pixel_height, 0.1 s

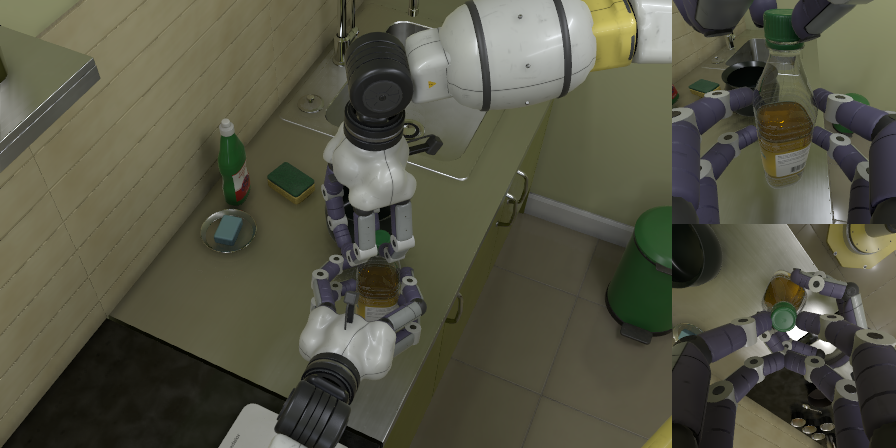R 27 988 781, -5 100 -2, 38 0 -92, 29, tips 29 -27 234, 29 27 234, -29 10 228, -29 -10 228. L 53 1116 785, 31 30 90, 95 0 -32, 72, tips 29 46 234, 29 -51 234, -29 -48 234, -29 49 234. Camera 1302, -1 77 64, 100 2 0

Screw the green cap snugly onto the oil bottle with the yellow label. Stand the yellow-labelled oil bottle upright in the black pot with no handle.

R361235314501527501485t500531487i500455479m500476487r500524487 L376282188500500500485t500483496i500527493m500527493r500473494
